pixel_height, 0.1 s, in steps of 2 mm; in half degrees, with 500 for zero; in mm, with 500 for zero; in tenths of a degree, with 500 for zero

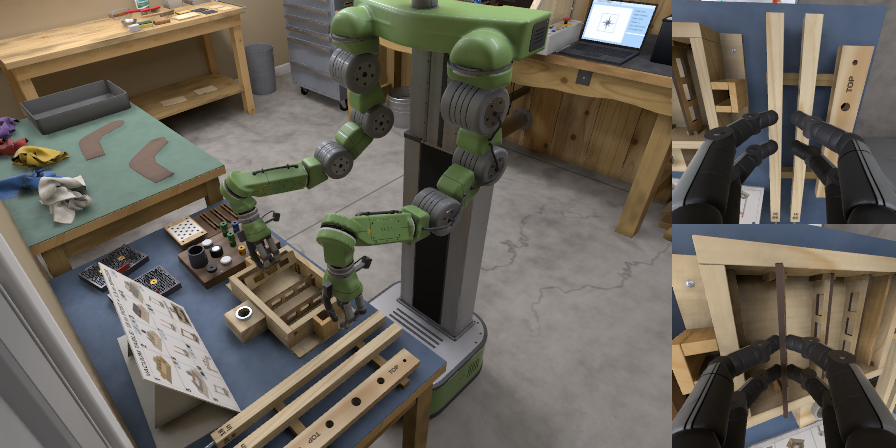R -257 916 1046, 25 93 -27, 61 -37 -70, 0, tips 18 -9 146, 18 7 146, -18 8 146, -18 -8 146. L -32 844 764, 0 100 0, 66 0 -75, 12, tips 18 14 147, 18 -14 146, -18 -14 146, -18 14 146. Base. Camera 1663, -4 60 80, 100 6 0

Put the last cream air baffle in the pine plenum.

R268264372500500500499t500516492i500479489m500476487r500526485 L343315409500500500501i500500500m500500500r500500500 B500500500
